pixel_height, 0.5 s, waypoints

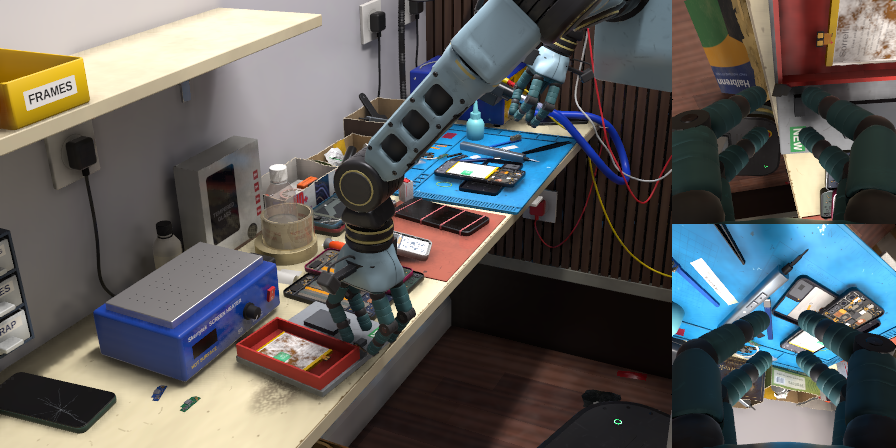R 342 541 1642, -42 91 -3, 7 0 -100, 20, tips 19 -18 132, 19 18 131, -19 18 131, -19 -18 131. L 11 607 971, -4 100 3, -76 -5 65, 25, tips 19 21 131, 19 -21 131, -19 -21 131, -19 20 131. Base. Camera 645, -2 42 91, 100 5 0

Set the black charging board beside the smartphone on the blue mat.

R524113104500500500499t500500500i500500500m500500500 L369336034500500500500t500500500i500501500m500501500r500500500 B500500500
